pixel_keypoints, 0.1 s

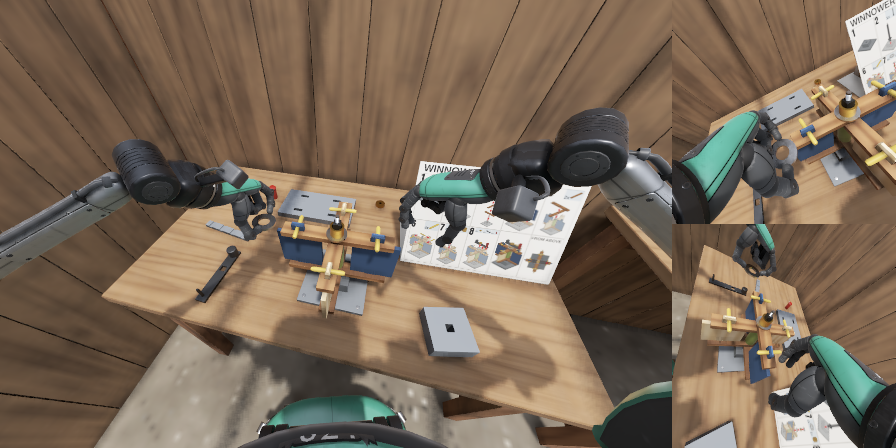R 159 11 403, -1 69 73, -69 -53 49, 50, tips 15 14 124, 24 79 125, 6 79 125, -10 40 66, -22 39 59. L -146 -1 468, 24 70 67, -22 71 -67, 26, tips 16 -19 107, 16 -75 108, 6 -45 64, -10 -43 57, -22 -41 52. Base. Head -3 41. Camera 591, 1 -69 -73

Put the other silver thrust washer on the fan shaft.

R612423500603522504571493497t500500500i500500500m500500500r500500500l500500500 L421402449446490468452475448t500497499i500503499m500501501r500501501l500500500 B500500500
